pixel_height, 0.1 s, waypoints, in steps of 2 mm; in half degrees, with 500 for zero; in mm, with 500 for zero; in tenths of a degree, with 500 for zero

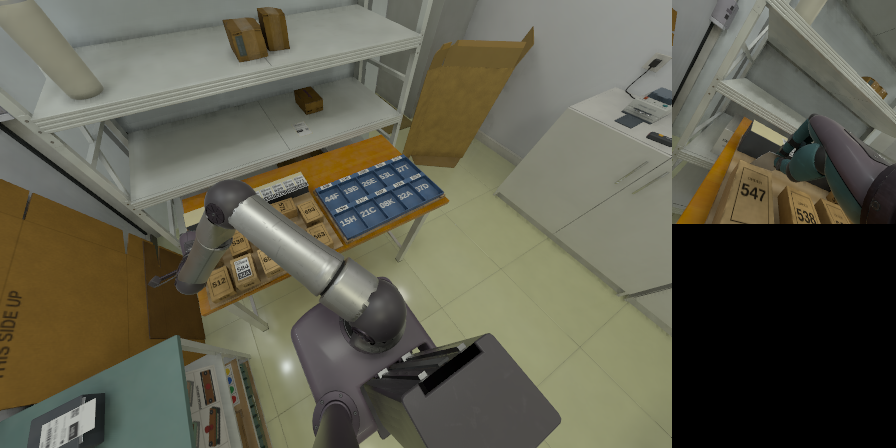R -517 728 408, -28 82 50, -30 -57 76, 0, tips 15 38 125, 17 50 125, 6 44 68, -10 41 61, -21 40 55. Base. Camera 1618, 0 83 56, 100 0 0

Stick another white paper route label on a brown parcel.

R195241444500500500501t500505498i500499499m500500501r500500500l500500500 B500499500
